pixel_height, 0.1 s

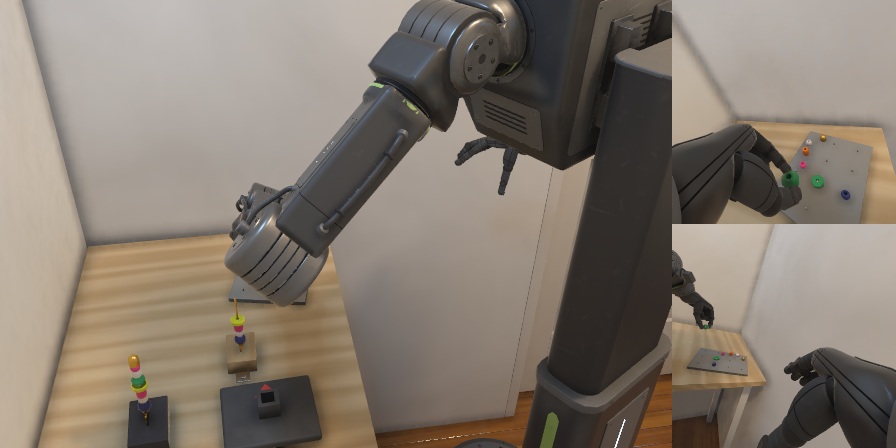R 273 676 1149, -49 86 -15, -76 -34 55, 81, tips 13 -10 103, 18 89 104, 3 90 105, -11 90 102, -24 88 86. L -133 745 1028, 26 92 31, 76 0 -64, 8, tips 12 -25 104, 13 -52 105, 5 -38 54, -9 -35 49, -18 -35 44. Base. Camera 882, 0 57 82, 100 1 0

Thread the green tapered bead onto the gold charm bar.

R480174206500500500500t500500500 L249256154500500499492t501493498i501506498m500500500r500500500l500500500 B500500500
